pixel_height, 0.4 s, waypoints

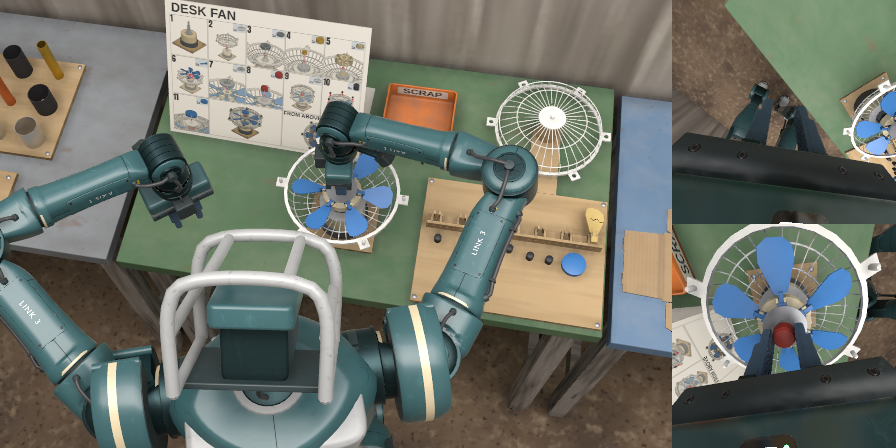R -41 1421 767, 0 100 1, -6 1 -100, 27. L -314 1346 663, -1 100 1, 88 0 47, 29. Base. Camera 1574, -3 90 43, 100 4 0

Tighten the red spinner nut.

R341180153500500500511 L186215227500500500500 B500500500
